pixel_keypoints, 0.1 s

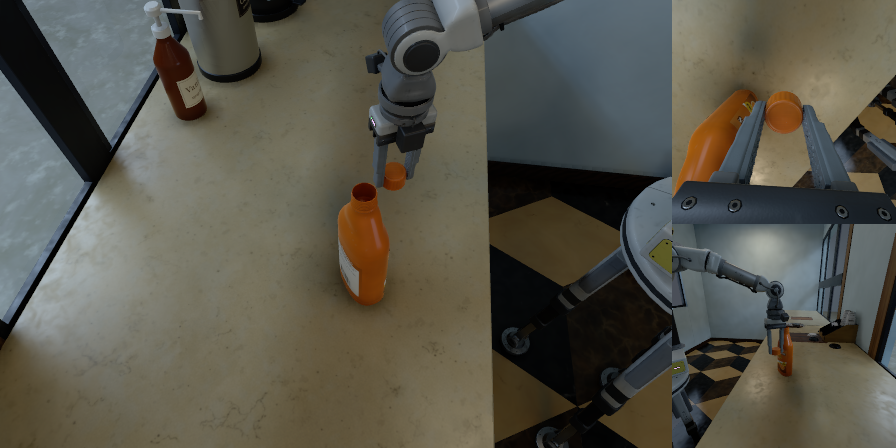R 89 -76 714, 1 53 85, 95 -27 15, 38. Camera 718, -3 -57 -82

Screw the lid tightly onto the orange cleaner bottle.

R571313406544414421571393429
